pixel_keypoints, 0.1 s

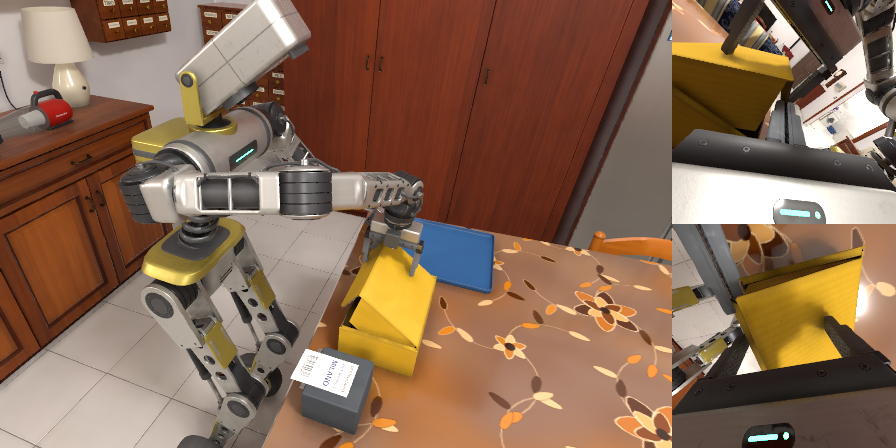R 128 95 985, -9 83 55, 93 27 -24, 106. L 106 57 1041, -35 50 -79, -75 -66 -9, 2. Base. Camera 751, 4 -84 -54

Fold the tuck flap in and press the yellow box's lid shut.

R560497500528548499575569501 L551497499536525498545538499 B500500500
